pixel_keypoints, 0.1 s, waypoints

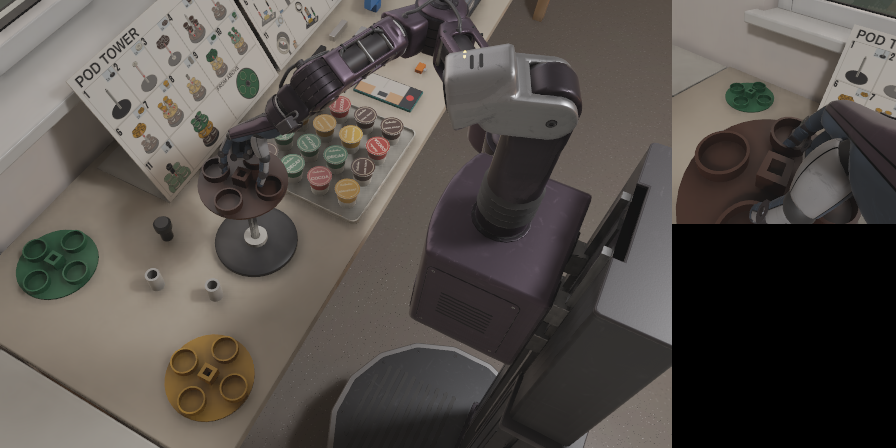R -156 -82 1004, -18 87 47, -93 -31 21, 35, tips 12 6 105, 12 71 105, 5 37 53, -9 35 47, -18 35 43. Base. Camera 999, 0 -55 -83

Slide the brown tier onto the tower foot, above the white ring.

R415325505418433506396423503t501520498i502480497m500500500r500500500l501499501 B501500500
